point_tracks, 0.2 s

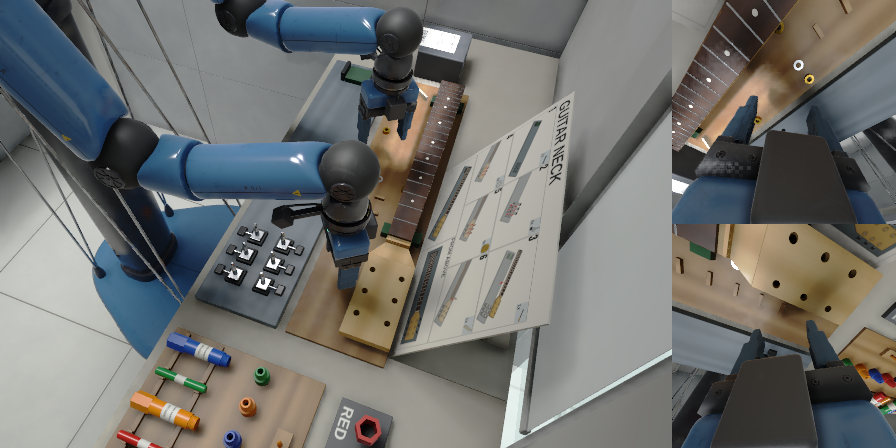R 8 63 761, -4 57 82, 25 80 -55, 61. L 92 -177 932, -4 57 82, -96 20 -19, 72. Base. Camera 742, 3 -57 -82
0: (344.0, 218.7, 0.663)
1: (333.5, 241.3, 0.784)
2: (346.4, 283.8, 0.739)
10: (389.7, 84.3, 0.834)
11: (359.5, 137.5, 0.924)
12: (403.2, 129.9, 0.941)
base: (0.000, 0.000, 0.000)

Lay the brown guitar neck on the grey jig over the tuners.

0: (373.5, 199.5, 0.684)
1: (351.2, 226.9, 0.801)
2: (381.3, 261.1, 0.765)
10: (412.1, 71.5, 0.856)
11: (379.7, 121.7, 0.951)
12: (424.1, 119.8, 0.959)
